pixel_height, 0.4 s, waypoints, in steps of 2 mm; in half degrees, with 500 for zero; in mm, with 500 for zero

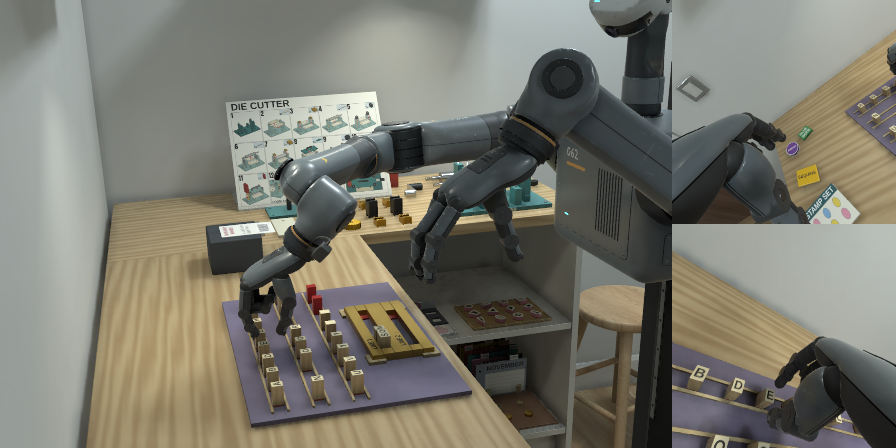R -130 561 1210, 0 100 0, -100 0 8, 13, tips 17 26 123, 25 67 125, 6 44 74, -13 40 67. L 141 339 901, 0 100 0, 97 0 26, 96, tips 17 13 122, 29 -106 123, 6 -107 125, -18 -107 121. Camera 1449, -1 31 95, 100 4 0

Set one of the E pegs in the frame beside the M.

R262326444500500500499t500500500i500500500m500500500r500500499 L467257555
